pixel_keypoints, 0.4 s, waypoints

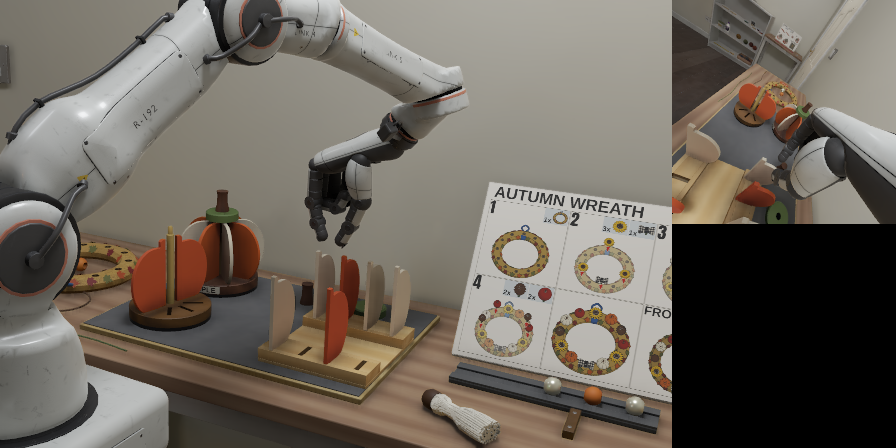R -6 15 1361, -14 95 28, -84 -26 48, 4, tips 21 49 176, 22 85 178, 9 62 106, -14 57 94, -30 56 85. Base. Camera 1365, 5 -96 -27

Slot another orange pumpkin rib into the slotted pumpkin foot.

R526417491525526492511520494t500499500i500500500m500500500r500500500l500500500 B500500500
